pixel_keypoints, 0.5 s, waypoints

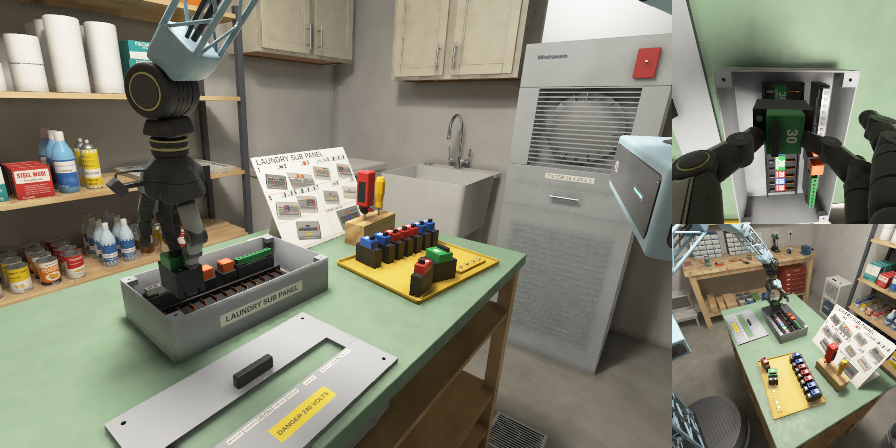R -284 47 700, -5 92 38, -71 -30 63, 40, tips 0 -35 176, 30 94 177, 0 28 176, -30 94 176. Camera 424, 1 -95 -31

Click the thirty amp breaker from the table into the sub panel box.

R335469511346567517335554502t500536485i500501500m500455479r500500500
